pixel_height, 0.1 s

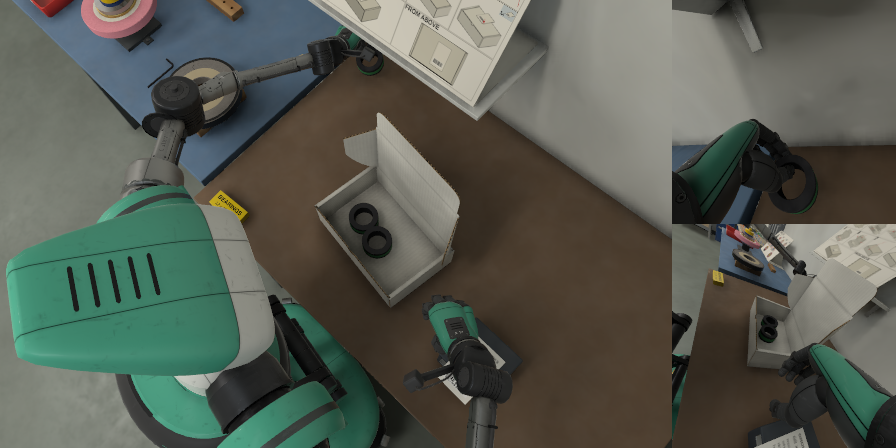R 72 1043 196, -14 99 8, -15 -10 98, 36, tips 15 21 124, 21 72 125, 4 72 126, -13 73 122, -28 74 109. L -29 1122 916, 36 91 18, -24 28 -93, 6, tips 16 -38 124, 21 -58 125, 4 -59 126, -13 -53 122, -28 -55 110. Base. Camera 1183, -10 92 37, 99 11 0

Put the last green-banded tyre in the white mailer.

R432328139500500500499t500500500i500500500m500500500r500501500l500499500 L371047070507500498494t501485494i500509497m500505498r500499500l500500500 B500500500
